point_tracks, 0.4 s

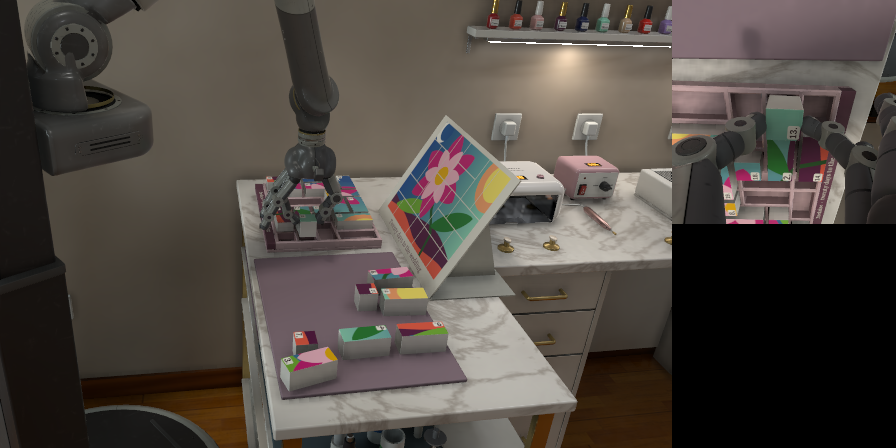R -65 -19 1467, -7 89 44, -98 2 -18, 33, tips 0 -29 175, 30 100 175, 0 27 177, -30 95 176. Base. Camera 717, 6 -89 -44
0: (309.2, 165.4, 1.414)
1: (318.0, 214.4, 1.472)
2: (295.0, 214.8, 1.463)
3: (0.000, -0.029, 0.175)
4: (0.030, 0.100, 0.175)
5: (0.000, 0.027, 0.177)
6: (-0.030, 0.095, 0.176)
base: (0.000, 0.000, 0.000)

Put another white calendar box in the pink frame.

0: (308.9, 168.0, 1.419)
1: (315.0, 216.8, 1.476)
2: (298.5, 217.2, 1.469)
3: (0.000, -0.021, 0.174)
4: (0.030, 0.099, 0.175)
5: (0.000, 0.014, 0.174)
